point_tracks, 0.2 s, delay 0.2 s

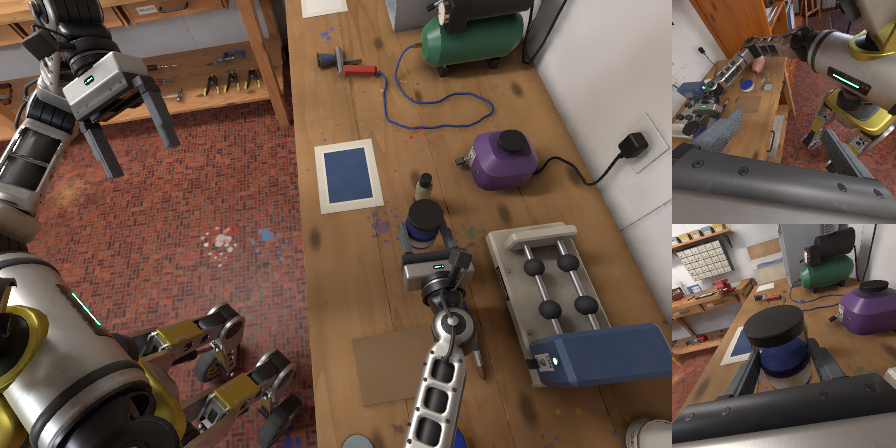R 165 6 654, -7 -76 65, 99 -13 -4, 63. L -281 -99 490, 37 92 14, -88 30 37, 110. Camera 717, -9 -42 -90
0: (438.3, 280.5, 0.576)
1: (399.8, 229.0, 0.656)
2: (443.4, 223.4, 0.652)
10: (100.3, 72.1, 0.474)
11: (110.6, 170.2, 0.514)
12: (171.2, 136.1, 0.466)

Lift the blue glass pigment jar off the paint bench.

0: (403.4, 274.3, 0.588)
1: (366.1, 227.2, 0.666)
2: (402.6, 218.6, 0.667)
10: (110.1, 78.5, 0.473)
11: (134.3, 175.7, 0.520)
12: (200.0, 130.9, 0.491)
